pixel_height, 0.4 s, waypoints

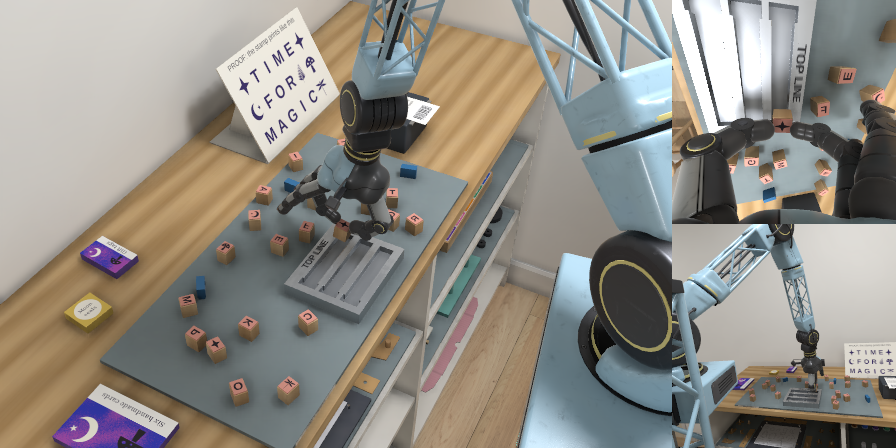R 15 926 1013, -16 98 11, -86 -19 47, 18, tips 0 -24 158, 30 105 171, 0 18 160, -30 106 171. Base. Camera 996, 0 67 74, 100 0 0

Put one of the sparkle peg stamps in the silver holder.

R343227061500501497485t500502499i500500500m500496498r500500500 B500500500
